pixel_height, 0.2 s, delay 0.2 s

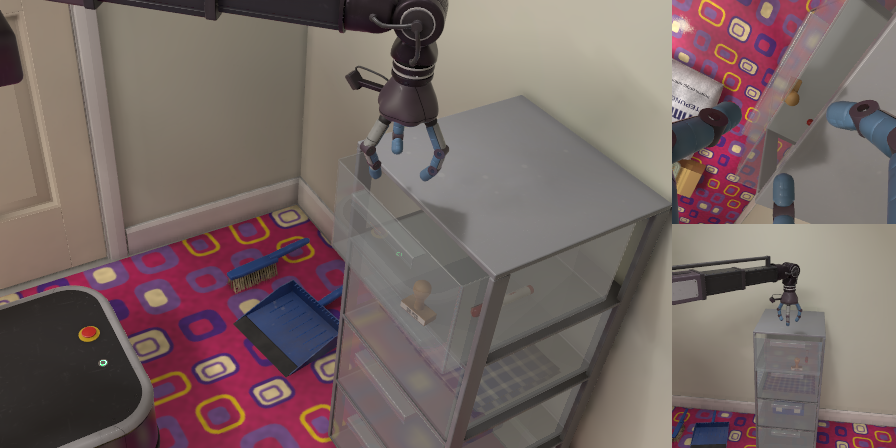R 147 718 1013, 0 100 0, 86 0 52, 69, tips 0 -43 147, 37 21 147, -37 21 147. Camera 1031, 4 64 77, 100 -7 0

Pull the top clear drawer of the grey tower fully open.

R395186265500500500501t500500500i500500500m500500500
